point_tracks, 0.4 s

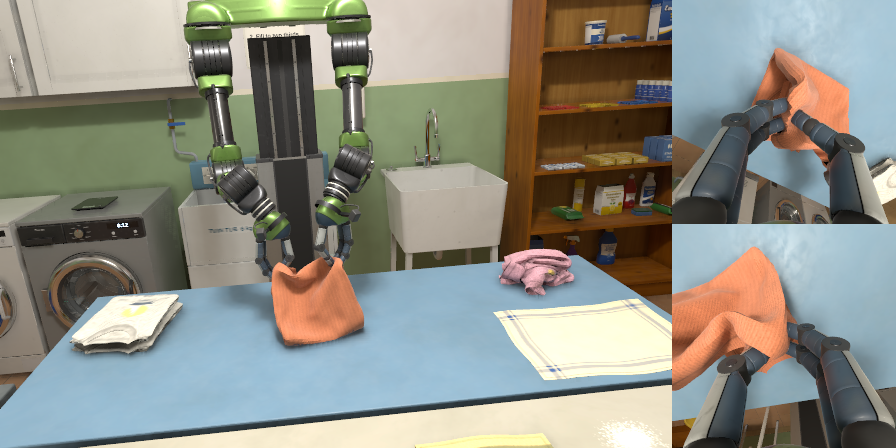R -147 121 1180, 8 98 17, -99 6 12, 0, tips 0 -6 146, 12 5 147, -12 3 147. L 0 85 1153, 7 98 20, -78 18 -60, 2, tips 0 15 144, 12 -3 147, -12 -4 145. Base. Camera 1458, -6 -95 -31
0: (270.4, 224.3, 1.159)
1: (279.3, 271.8, 1.179)
2: (271.3, 272.2, 1.181)
3: (0.000, -0.006, 0.146)
4: (0.012, 0.005, 0.147)
5: (-0.012, 0.003, 0.147)
10: (331.5, 209.2, 1.129)
11: (331.5, 259.2, 1.146)
12: (338.5, 257.2, 1.159)
13: (0.000, 0.015, 0.144)
14: (0.012, -0.003, 0.147)
15: (-0.012, -0.004, 0.145)
base: (0.000, 0.000, 0.000)

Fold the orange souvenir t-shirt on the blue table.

0: (264.8, 220.8, 1.146)
1: (273.5, 268.5, 1.171)
2: (265.4, 268.9, 1.172)
3: (0.000, 0.023, 0.128)
4: (0.012, -0.016, 0.135)
5: (-0.012, -0.020, 0.134)
10: (331.3, 212.0, 1.142)
11: (331.6, 261.2, 1.162)
12: (337.8, 259.2, 1.174)
13: (0.000, -0.010, 0.131)
14: (0.012, 0.020, 0.134)
15: (-0.012, 0.013, 0.136)
